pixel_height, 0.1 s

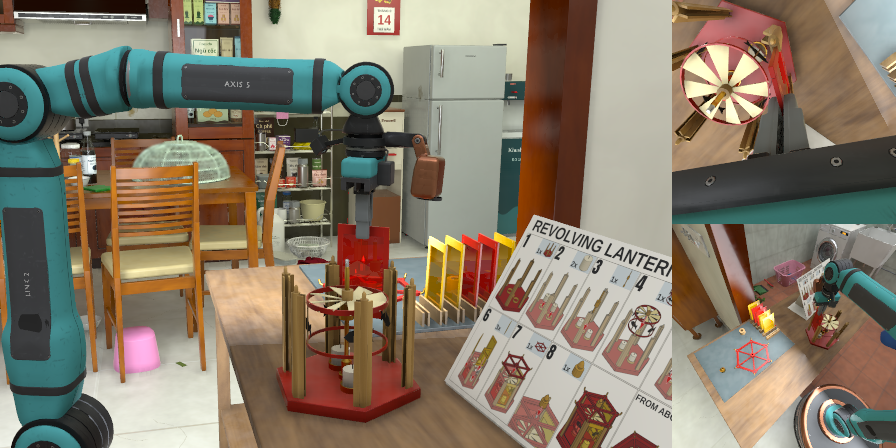R 46 256 1134, -1 100 0, 30 0 95, 3. Camera 491, 0 21 98, 100 -1 0

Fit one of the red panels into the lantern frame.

R362262181500500500497
